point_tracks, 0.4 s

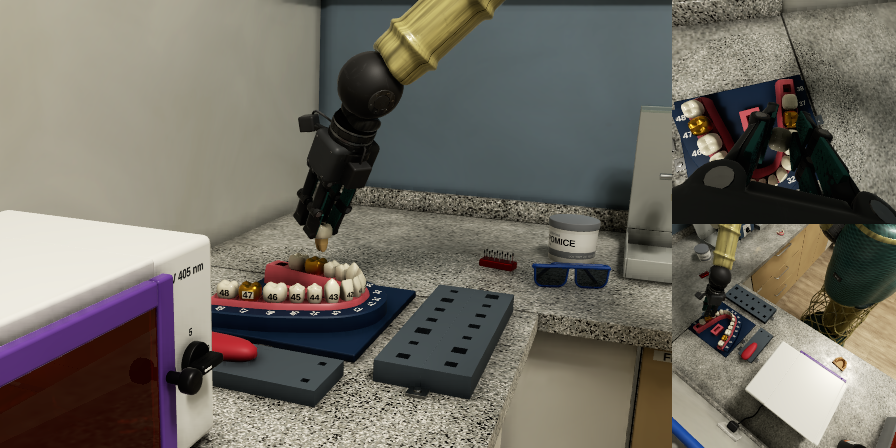R -27 -10 1105, -31 74 59, 80 -13 58, 26. Base. Camera 380, 2 -97 -23
0: (342.6, 151.9, 1.034)
1: (304.4, 218.1, 1.091)
2: (329.7, 214.4, 1.118)
base: (0.000, 0.000, 0.000)

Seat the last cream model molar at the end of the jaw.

0: (311.9, 156.1, 1.123)
1: (276.1, 217.6, 1.172)
2: (284.0, 215.4, 1.189)
